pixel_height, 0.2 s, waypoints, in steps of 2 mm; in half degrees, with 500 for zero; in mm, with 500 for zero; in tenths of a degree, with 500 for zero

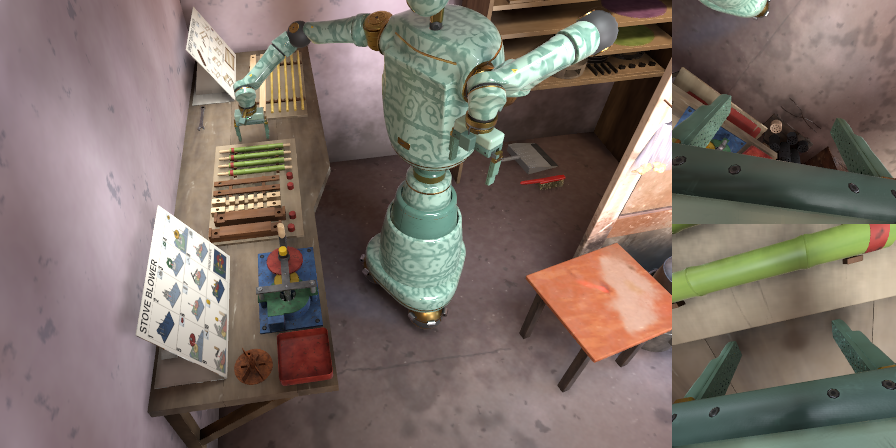R -385 1194 1607, 0 100 0, -99 0 -11, 100. L 297 797 919, 0 100 -1, 60 0 -80, 110. Base. Camera 2020, -3 73 68, 100 4 0

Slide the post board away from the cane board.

R253138409500500500500 L470166612
